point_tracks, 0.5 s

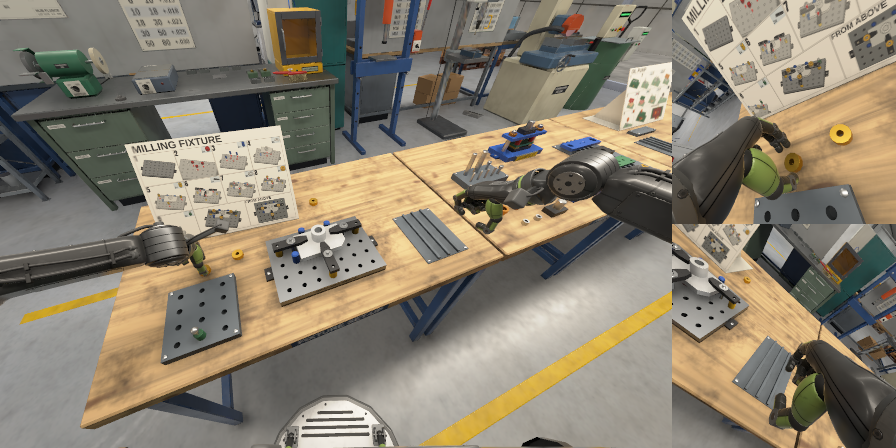R 324 -5 564, 0 69 72, -43 -65 62, 21, tips 16 21 106, 17 72 108, 6 44 74, -10 40 66, -21 39 60. L -363 109 624, -1 70 72, 60 58 -55, 39, tips 15 -20 124, 24 -74 125, 6 -74 125, -10 -40 66, -21 -39 60. Base. Head -1 46. Camera 568, 0 -69 -72
0: (492.1, 180.2, 0.477)
1: (474.7, 226.4, 0.551)
2: (461.2, 215.4, 0.577)
3: (0.016, 0.021, 0.106)
4: (0.017, 0.072, 0.108)
5: (0.006, 0.044, 0.074)
6: (-0.010, 0.040, 0.066)
7: (-0.021, 0.039, 0.060)
10: (179.2, 234.0, 0.537)
11: (203.4, 271.0, 0.607)
12: (197.4, 256.3, 0.640)
13: (0.015, -0.020, 0.124)
14: (0.024, -0.074, 0.125)
15: (0.006, -0.074, 0.125)
16: (-0.010, -0.040, 0.066)
17: (-0.021, -0.039, 0.060)
base: (0.000, 0.000, 0.000)
head: (-0.018, 0.804)

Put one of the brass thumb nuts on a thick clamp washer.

0: (492.2, 180.2, 0.477)
1: (474.7, 226.4, 0.551)
2: (461.3, 215.4, 0.577)
3: (0.017, 0.022, 0.107)
10: (182.7, 239.4, 0.553)
11: (206.0, 274.9, 0.623)
12: (200.0, 260.3, 0.656)
14: (0.023, -0.074, 0.125)
